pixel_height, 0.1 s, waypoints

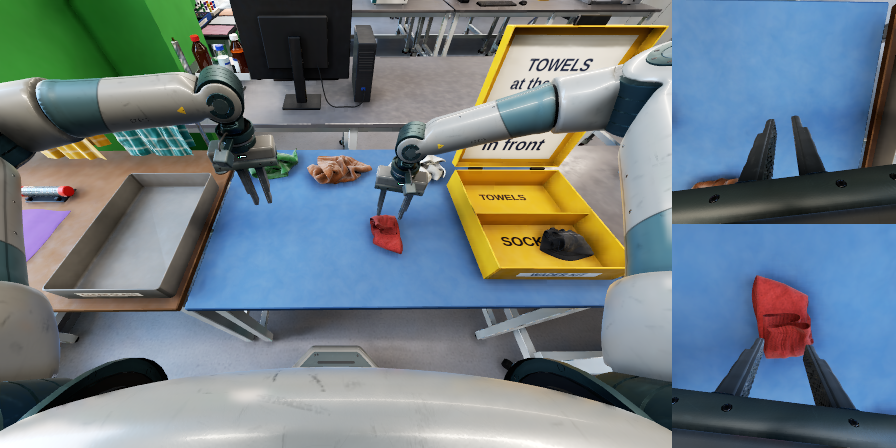R 172 563 445, -1 100 2, -98 -1 22, 56. L -194 442 397, 0 100 0, -99 0 -17, 22. Base. Head 0 54. Camera 653, 0 82 58, 100 0 0

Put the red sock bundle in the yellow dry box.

R387219053498481499500 L261197211500500500500 B500501500 E503499
